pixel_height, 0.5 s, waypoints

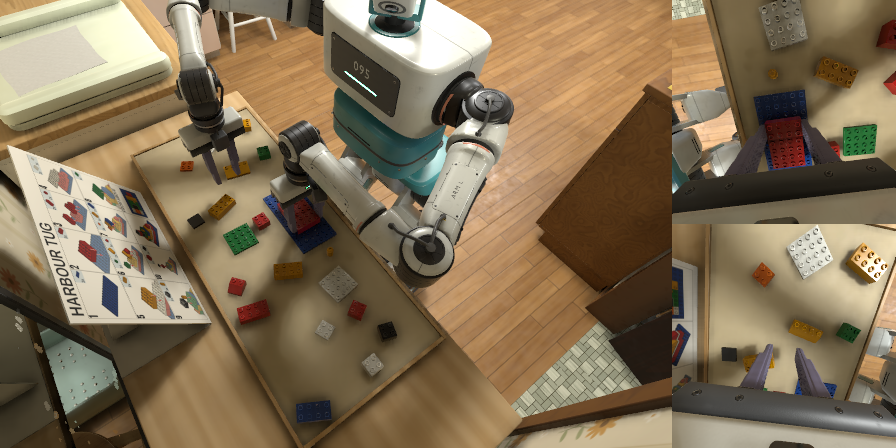R -253 745 620, 0 100 0, 80 0 61, 42. L -54 772 507, 0 100 0, -81 0 -58, 63. Base. Camera 816, 2 84 54, 100 -2 0

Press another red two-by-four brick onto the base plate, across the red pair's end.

R226173071500500500500 L305218042500500500490 B500500500
